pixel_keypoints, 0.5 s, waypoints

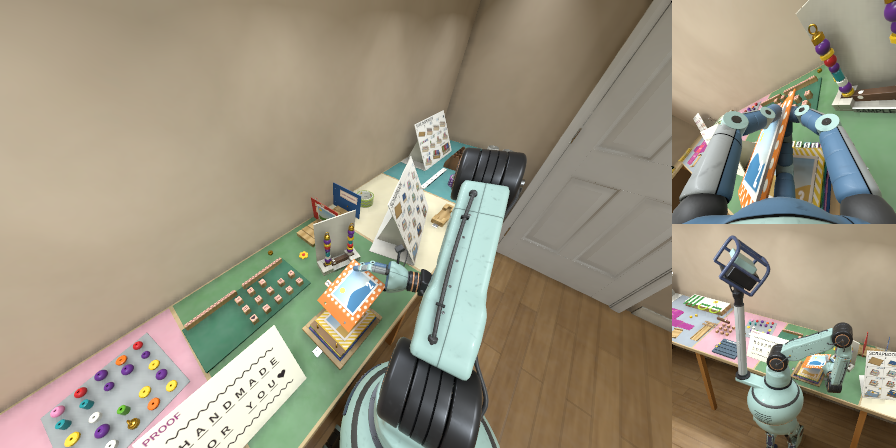R 69 144 703, -95 -15 26, 15 50 85, 1, tips 0 -11 147, 6 5 146, -5 5 146. Base. Camera 741, 0 -74 -67

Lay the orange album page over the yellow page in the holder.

R557593522519580517519584527t500516492i483489487m517489488 B500500500
